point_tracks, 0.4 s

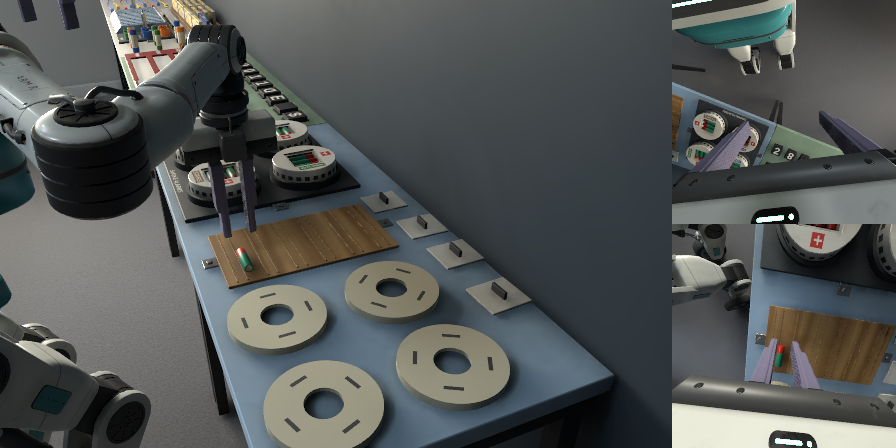R -147 1 869, 2 86 51, 92 -22 32, 26. L -520 -373 1049, 2 86 50, -81 -28 52, 128. Base. Camera 483, -2 -86 -51
0: (227.8, 149.8, 0.807)
1: (222.2, 227.0, 0.862)
2: (252.1, 220.3, 0.876)
10: (28.7, -56.2, 0.989)
11: (26.1, 13.3, 1.087)
12: (71.3, 21.2, 1.011)
base: (0.000, 0.000, 0.000)

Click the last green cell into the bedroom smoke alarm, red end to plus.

0: (231.4, 163.3, 0.784)
1: (225.5, 242.1, 0.837)
2: (256.2, 235.0, 0.852)
10: (28.7, -56.1, 0.989)
11: (26.1, 13.3, 1.088)
12: (71.3, 21.3, 1.011)
